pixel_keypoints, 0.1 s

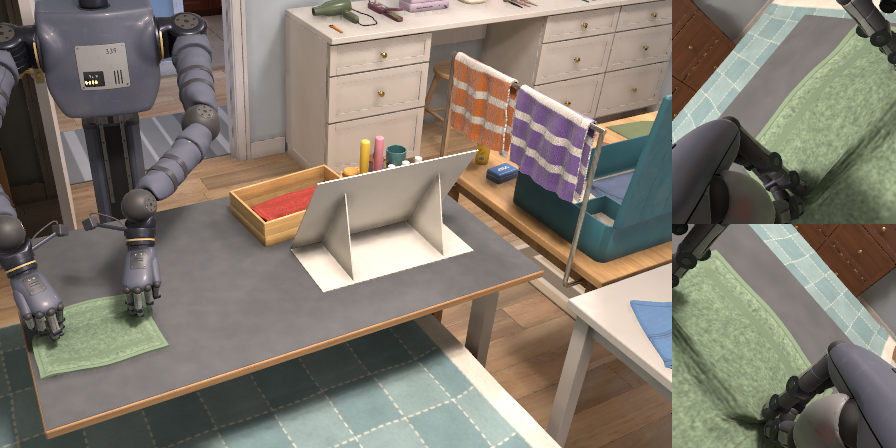R -573 220 1452, -3 84 53, 69 40 -60, 0, tips 15 38 125, 25 49 125, 6 52 126, -10 43 56, -22 42 51. L -422 183 1517, -4 85 53, -14 -53 83, 0, tips 16 -37 124, 26 -48 125, 6 -49 125, -10 -43 56, -22 -42 51. Base. Camera 1004, 3 -85 -53

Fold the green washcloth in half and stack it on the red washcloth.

R205572490215640490219648490t504535483i494484492m499483490r499499500l501499501 L296542491303607492302616492t503467485i492515493m498513492r500500500l500500500 B500500500
